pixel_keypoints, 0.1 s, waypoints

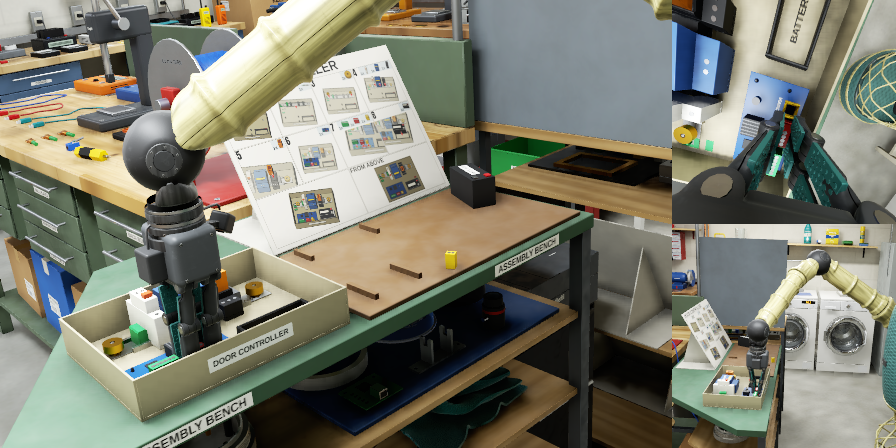R -163 137 926, 9 93 35, 63 22 -74, 11. Camera 487, -10 -93 -35

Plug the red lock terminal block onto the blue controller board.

R347549505358685501367694509
